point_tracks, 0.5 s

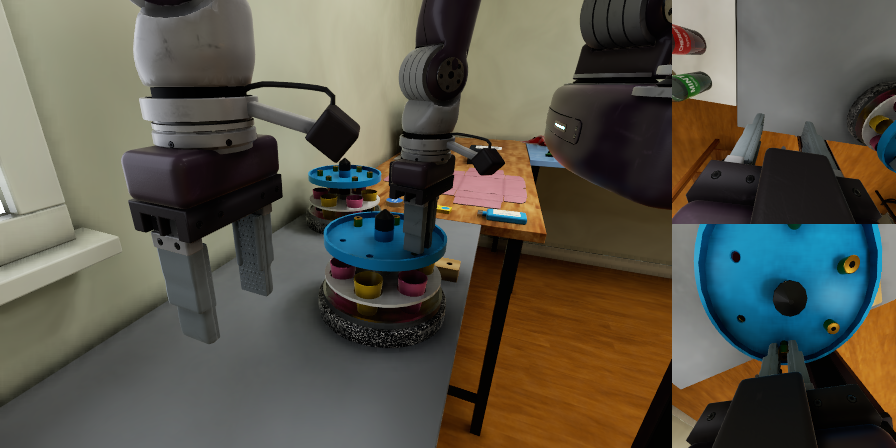R 120 25 507, 1 92 38, 64 -30 70, 14. L -84 59 275, 1 93 38, 43 -34 83, 55. Base. Camera 370, -1 -93 -38
0: (424.1, 158.6, 0.461)
1: (411.2, 244.0, 0.495)
2: (422.4, 236.2, 0.519)
10: (207.4, 145.0, 0.229)
11: (258.4, 275.4, 0.306)
12: (192.9, 325.4, 0.244)
base: (0.000, 0.000, 0.000)

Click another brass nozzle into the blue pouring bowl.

0: (423.1, 170.8, 0.468)
1: (412.6, 252.6, 0.506)
2: (419.1, 247.7, 0.521)
10: (207.7, 144.8, 0.230)
11: (258.7, 275.1, 0.306)
12: (193.4, 325.1, 0.244)
